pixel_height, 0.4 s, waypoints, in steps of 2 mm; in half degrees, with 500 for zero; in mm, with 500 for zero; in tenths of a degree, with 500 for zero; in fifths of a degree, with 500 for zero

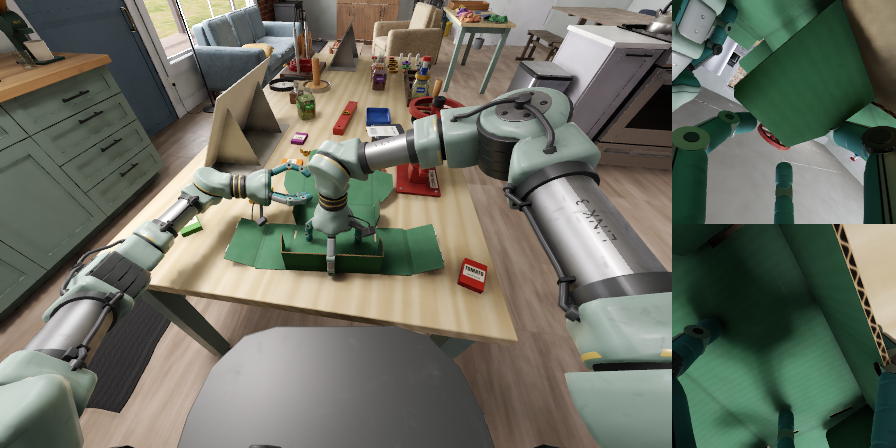R -7 499 378, -1 100 -6, -90 -3 -43, 124, tips 0 -71 146, 58 32 147, -63 39 146. L -82 422 522, 97 17 17, -23 89 38, 59, tips 0 38 147, 33 -18 147, -33 -19 146. Base. Head 0 47. Camera 1297, 0 73 68, 100 0 0

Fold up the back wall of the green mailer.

R333251393496500500487t500503501i501501500m502496501 L301192445514515498501t500499499i500500500m499500500 B500501500 E501500
